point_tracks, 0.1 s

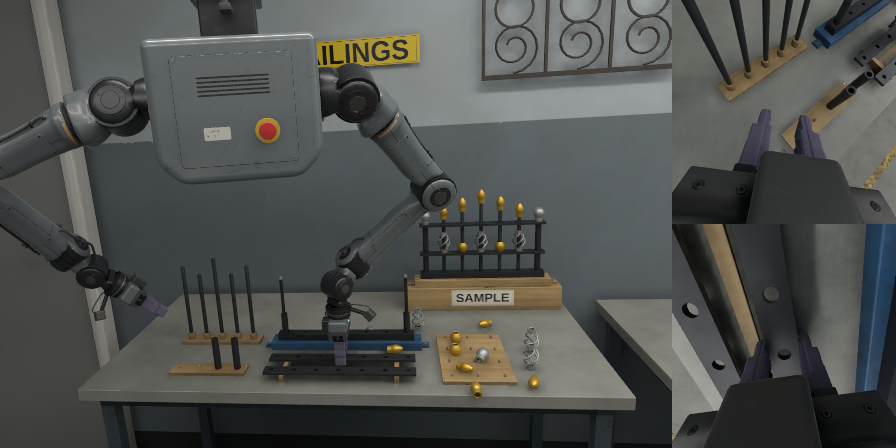R 15 364 1387, 6 97 24, 12 -24 96, 32. L -488 235 1405, 63 55 54, 56 16 -81, 29. Base. Camera 1468, -6 -97 -24
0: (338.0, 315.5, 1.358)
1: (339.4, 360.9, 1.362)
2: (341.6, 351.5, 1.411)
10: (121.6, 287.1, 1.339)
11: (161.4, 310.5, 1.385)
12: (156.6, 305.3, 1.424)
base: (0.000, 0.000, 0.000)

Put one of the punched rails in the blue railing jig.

0: (338.0, 315.1, 1.358)
1: (340.1, 357.6, 1.377)
2: (340.9, 354.0, 1.396)
